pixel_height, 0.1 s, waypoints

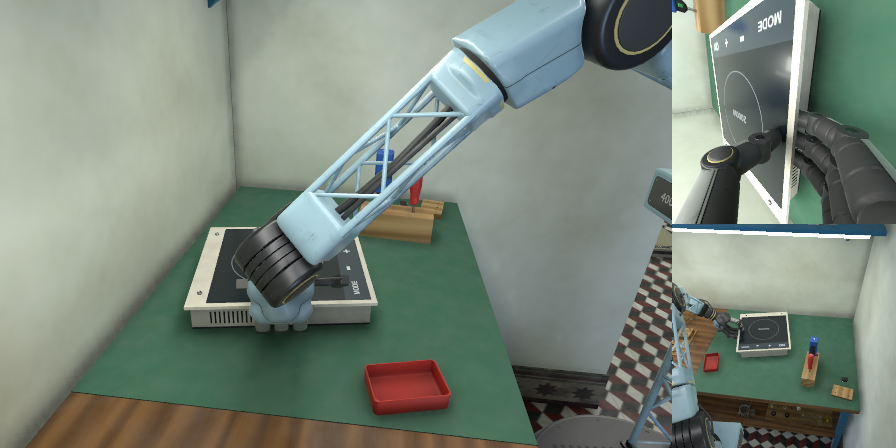R -77 482 692, -7 69 72, 7 72 -69, 8, tips 0 -15 174, 30 16 178, 0 16 178, -30 16 178. Base. Camera 557, 2 43 90, 100 -4 0

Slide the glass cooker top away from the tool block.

R281298076499500500511t500491500i500507499m500506499r500506499 B500500500
